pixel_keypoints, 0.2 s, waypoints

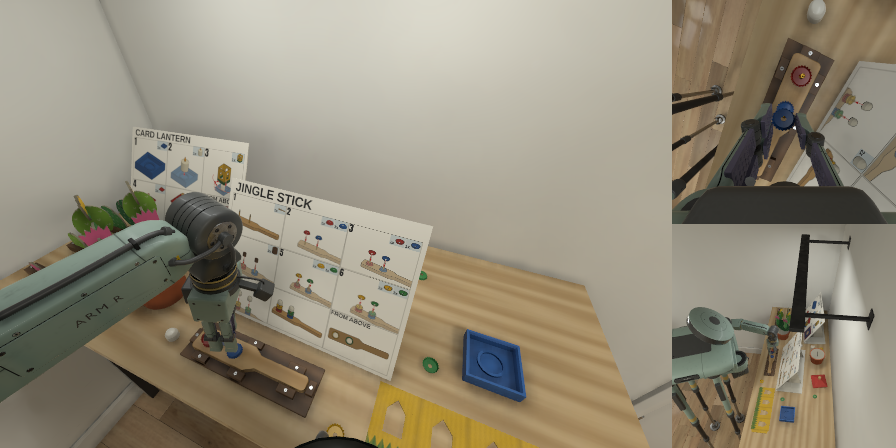R -198 198 485, -13 80 58, -2 -59 81, 29. Base. Camera 544, 0 -78 -62

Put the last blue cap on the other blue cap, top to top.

R383598506389677514395647498 B500500500
